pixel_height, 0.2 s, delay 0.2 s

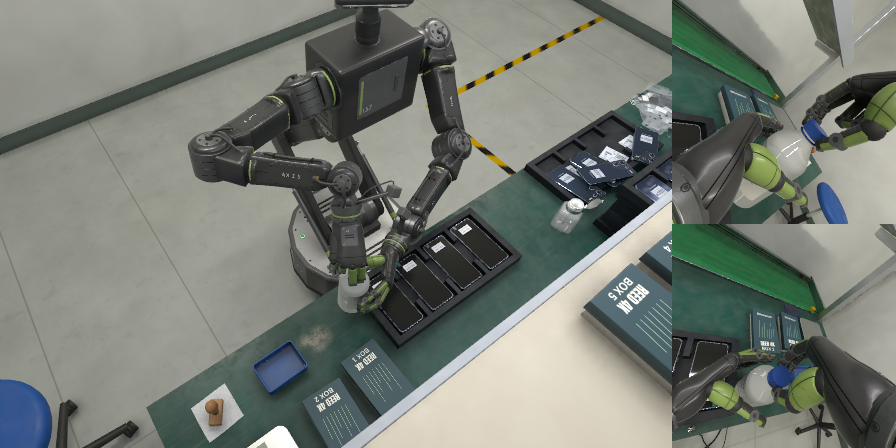R 55 923 514, 1 100 1, 9 1 -100, 25, tips 15 28 124, 23 69 125, 6 66 124, -10 43 56, -22 42 51. L 54 989 511, -93 9 -35, -35 0 94, 96, tips 15 12 123, 21 -106 124, 4 -106 125, -12 -107 122, -28 -102 103. Camera 1129, 1 82 57, 100 -2 0

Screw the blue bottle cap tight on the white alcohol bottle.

R344279183499505500485t503522493i498485496m501493497r500500500l500500500 L372270171t500500500i500499500m500499500r500500500l500498499
